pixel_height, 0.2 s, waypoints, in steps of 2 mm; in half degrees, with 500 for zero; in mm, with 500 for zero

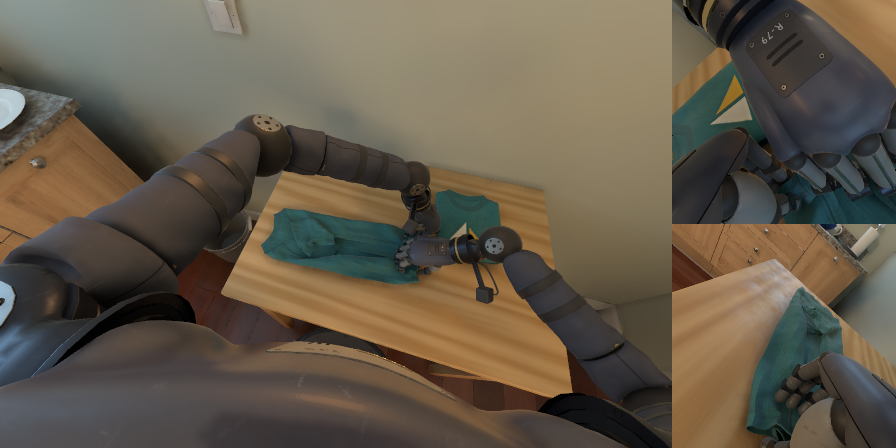R 198 634 221, -10 99 2, -97 -10 22, 37, tips 15 18 124, 21 69 126, 4 70 125, -13 69 122, -28 70 109. L 212 631 319, -23 97 5, -95 -24 21, 0, tips 16 -37 125, 22 -52 126, 4 -52 127, -12 -47 122, -28 -49 110. Camera 1432, 0 87 49, 100 0 0

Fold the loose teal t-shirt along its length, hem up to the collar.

R409269397501500503490t500505500i500494500m500495500r500494500l500495500 L410234400t505456475i495527486m501515492r500499500l500499500
